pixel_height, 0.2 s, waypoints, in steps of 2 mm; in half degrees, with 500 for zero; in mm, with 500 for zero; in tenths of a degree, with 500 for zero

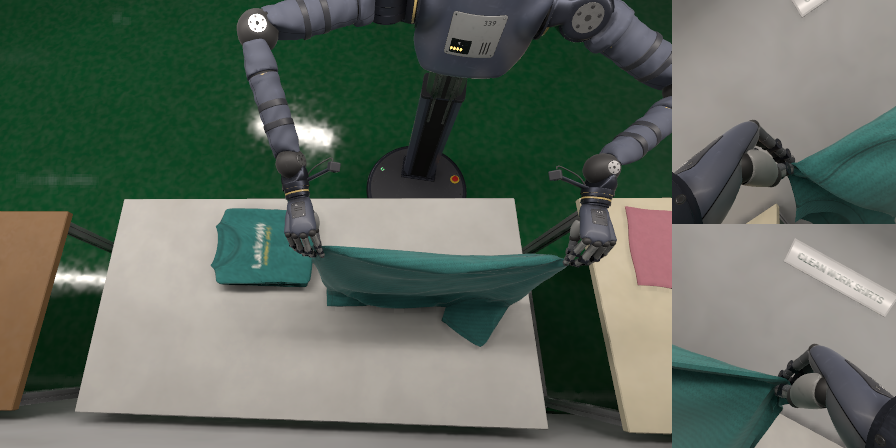R -98 887 252, 22 81 -54, 1 -56 -83, 0, tips 16 45 124, 21 56 127, 3 48 126, -13 47 122, -28 48 109. L 508 911 226, -18 81 -56, 11 58 81, 0, tips 15 -41 125, 23 -52 126, 7 -50 126, -12 -47 122, -27 -49 109. Base. Camera 2107, -6 94 34, 100 6 0

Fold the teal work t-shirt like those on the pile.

R321232580512499502500t505538477i497473488m502489494 L554242571510500496500t506460476i496525487m498511493r500499500l500500500
